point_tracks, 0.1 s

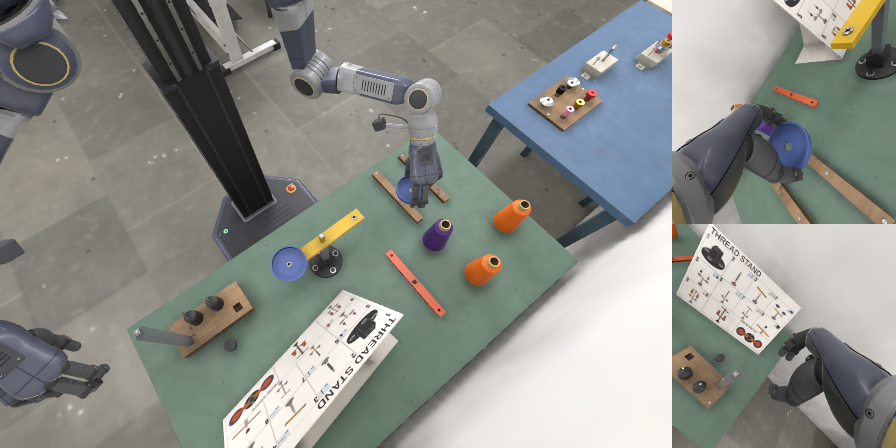R -390 211 510, 1 40 92, 78 56 -26, 48, tips 15 15 124, 24 78 125, 7 78 125, -10 40 66, -22 39 60. L 201 -95 871, 3 39 92, -16 -91 39, 75, tips 15 -3 125, 24 -93 126, 6 -93 125, -10 -42 56, -22 -41 51. Base. Camera 900, -1 -40 -92
0: (13.1, 356.9, 0.400)
1: (71.0, 344.5, 0.519)
2: (96.6, 373.8, 0.502)
3: (0.015, 0.015, 0.124)
4: (0.024, 0.078, 0.125)
5: (0.007, 0.078, 0.125)
6: (-0.010, 0.040, 0.066)
7: (-0.022, 0.039, 0.060)
10: (420.4, 161.3, 0.761)
11: (406.5, 171.8, 0.890)
12: (415.5, 202.9, 0.853)
13: (0.015, -0.003, 0.125)
14: (0.024, -0.093, 0.126)
15: (0.006, -0.093, 0.125)
16: (-0.010, -0.042, 0.056)
17: (-0.022, -0.041, 0.051)
base: (0.000, 0.000, 0.000)

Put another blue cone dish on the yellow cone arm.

0: (13.1, 356.9, 0.400)
1: (71.0, 344.5, 0.519)
2: (96.7, 373.8, 0.502)
3: (0.015, 0.016, 0.124)
4: (0.024, 0.078, 0.126)
6: (-0.010, 0.041, 0.066)
7: (-0.021, 0.039, 0.060)
10: (407.9, 163.1, 0.726)
11: (396.1, 176.1, 0.852)
12: (403.4, 203.5, 0.821)
13: (0.017, -0.041, 0.120)
14: (0.022, -0.072, 0.126)
15: (0.006, -0.072, 0.122)
17: (-0.021, -0.041, 0.051)
